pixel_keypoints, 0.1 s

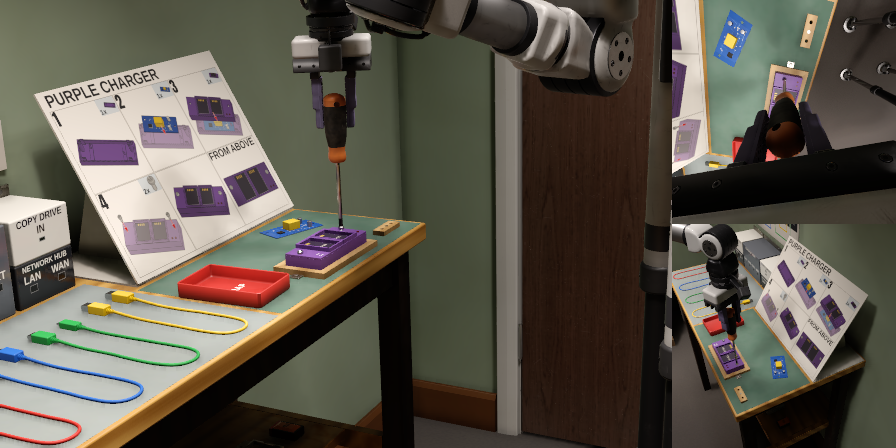R -1 -154 1640, 5 96 29, 100 -3 -8, 33. Camera 518, -5 -96 -29

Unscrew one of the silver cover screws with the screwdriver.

R492219500484344493511338506
